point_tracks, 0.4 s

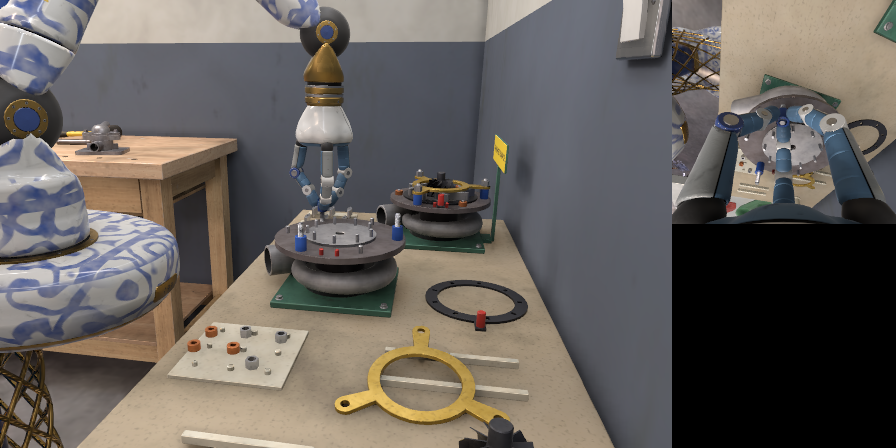R -21 -40 828, -2 96 28, 93 12 -35, 10, tips 0 -14 146, 11 6 146, -12 6 146. Base. Camera 317, 1 -96 -28
0: (323.1, 122.9, 0.794)
1: (313.7, 197.2, 0.834)
2: (331.0, 199.1, 0.823)
3: (0.000, -0.014, 0.146)
4: (0.011, 0.006, 0.146)
5: (-0.012, 0.006, 0.146)
base: (0.000, 0.000, 0.000)

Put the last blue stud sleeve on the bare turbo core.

0: (322.8, 134.4, 0.799)
1: (316.5, 208.2, 0.836)
2: (327.9, 209.5, 0.829)
3: (0.000, -0.007, 0.142)
4: (0.000, 0.001, 0.140)
5: (-0.002, 0.000, 0.140)
